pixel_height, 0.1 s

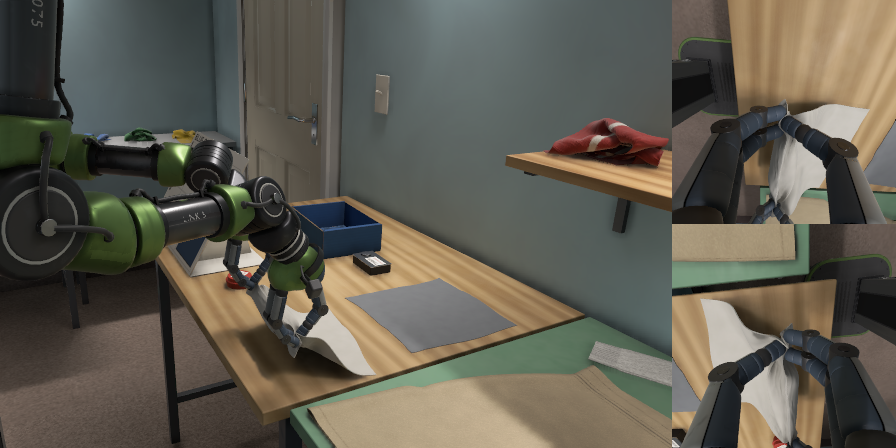R -52 457 805, 0 100 1, -88 0 -48, 0, tips 0 -7 142, 12 8 144, -12 7 144. L -148 444 985, 0 100 0, 88 0 48, 0, tips 0 5 141, 12 -6 144, -12 -7 144. Base. Camera 537, 1 32 95, 100 -3 0

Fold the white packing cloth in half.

R297319105500500500501t500515492i500487495m500488494 L252265122500500500500t500485492i500512494m500513494 B500500500
